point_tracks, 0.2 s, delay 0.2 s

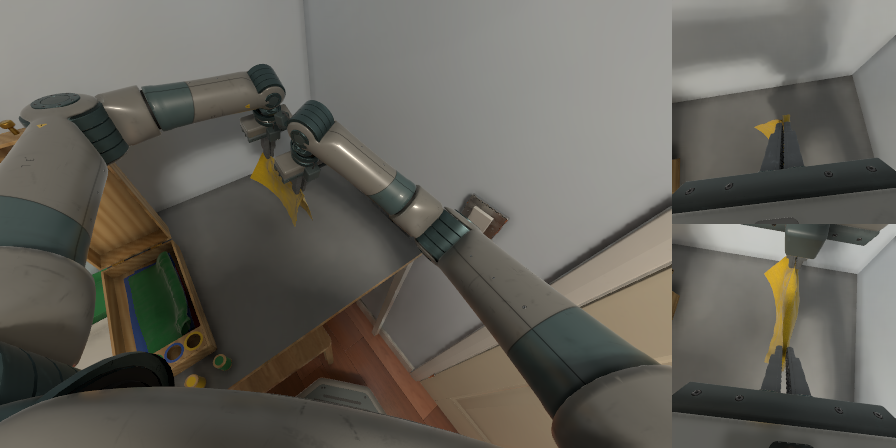R -104 -102 710, -22 31 92, 82 -45 35, 8. L -214 -225 802, -22 31 93, 82 -45 34, 3. Base. Head 10 52. Camera 676, 0 -61 -79
0: (302.2, 164.4, 0.599)
1: (293.4, 188.8, 0.705)
2: (302.0, 184.8, 0.715)
10: (266.5, 127.3, 0.691)
11: (270.9, 150.9, 0.806)
12: (264.4, 153.4, 0.798)
base: (0.000, 0.000, 0.000)
head: (0.174, 0.907)

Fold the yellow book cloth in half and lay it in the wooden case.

0: (292.6, 178.9, 0.559)
1: (285.3, 202.4, 0.665)
2: (293.5, 198.6, 0.674)
10: (256.1, 137.8, 0.652)
11: (262.5, 161.0, 0.767)
12: (254.9, 164.1, 0.758)
head: (0.172, 0.907)
